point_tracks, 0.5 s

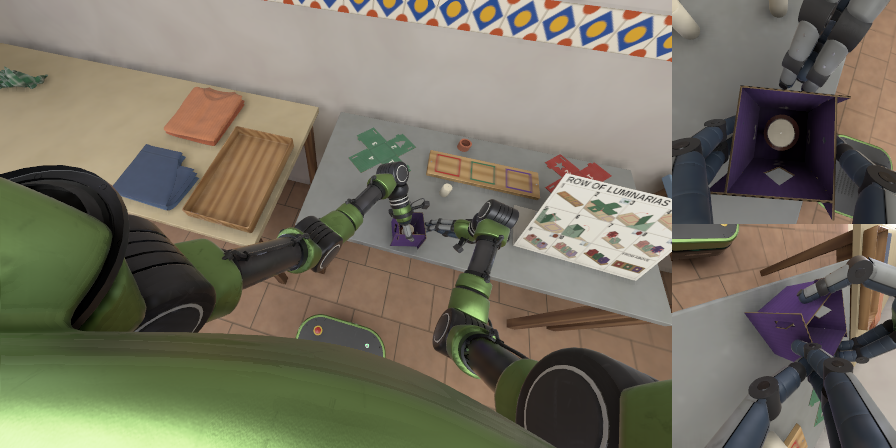R 347 24 895, -61 1 79, -62 -62 -47, 0, tips 0 25 139, 12 17 153, -12 24 156. L 267 5 909, 44 41 80, -3 90 -44, 86, tips 0 52 145, 12 -51 146, -12 -52 147. Base. Camera 908, 0 -44 -90
0: (467.1, 230.3, 0.800)
1: (433.8, 231.5, 0.899)
2: (431.3, 228.0, 0.890)
3: (0.000, 0.025, 0.139)
4: (0.012, 0.017, 0.153)
5: (-0.012, 0.024, 0.156)
10: (401.3, 209.4, 0.813)
11: (410.5, 237.9, 0.885)
12: (407.4, 211.4, 0.932)
13: (0.000, 0.052, 0.145)
14: (0.012, -0.051, 0.146)
15: (-0.012, -0.052, 0.147)
base: (0.000, 0.000, 0.000)

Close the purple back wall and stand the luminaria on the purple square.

0: (485.7, 232.0, 0.784)
1: (449.5, 233.1, 0.884)
2: (447.2, 229.6, 0.874)
3: (0.000, 0.033, 0.133)
4: (0.012, 0.016, 0.155)
5: (-0.012, 0.018, 0.156)
10: (401.6, 209.5, 0.814)
11: (410.6, 236.0, 0.889)
12: (407.8, 213.4, 0.930)
13: (0.000, 0.039, 0.145)
14: (0.012, -0.041, 0.147)
15: (-0.012, -0.041, 0.147)
